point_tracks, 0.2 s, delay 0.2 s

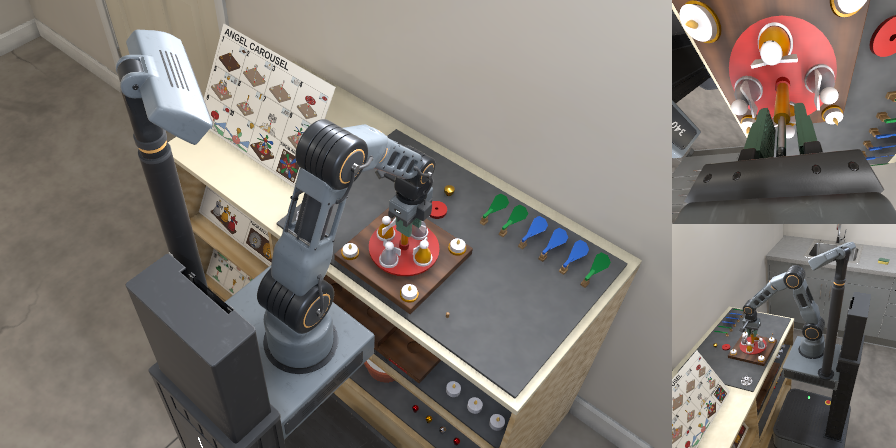R 169 1 1683, 2 66 75, 66 -58 48, 27. Base. Camera 1421, -2 -65 -76
0: (410.9, 187.6, 1.593)
1: (401.7, 229.5, 1.672)
2: (414.1, 217.8, 1.694)
base: (0.000, 0.000, 0.000)

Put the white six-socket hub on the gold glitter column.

0: (411.1, 177.1, 1.569)
1: (401.8, 220.1, 1.648)
2: (414.3, 208.3, 1.670)
